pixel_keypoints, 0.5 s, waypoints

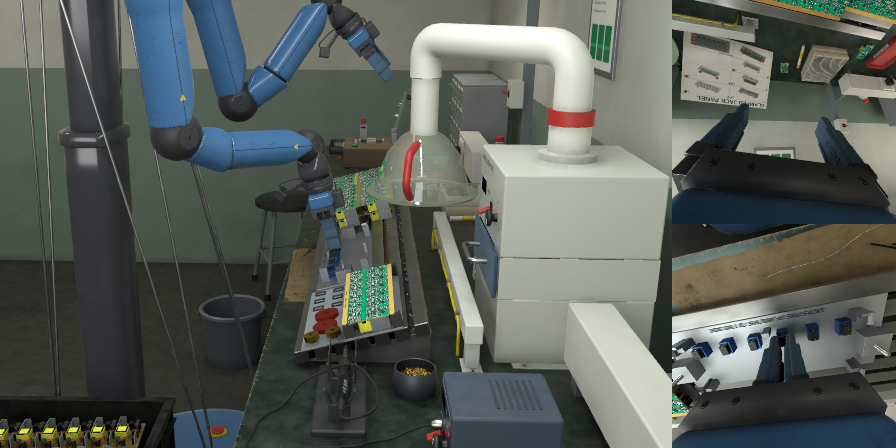R -4 41 1759, 25 93 26, 5 -28 96, 9. L 121 -380 1951, 64 68 34, -2 -43 90, 94. Base. Camera 608, 0 -96 -28

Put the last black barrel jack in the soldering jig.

R483452500497530502498525498 L517212500 B500500500
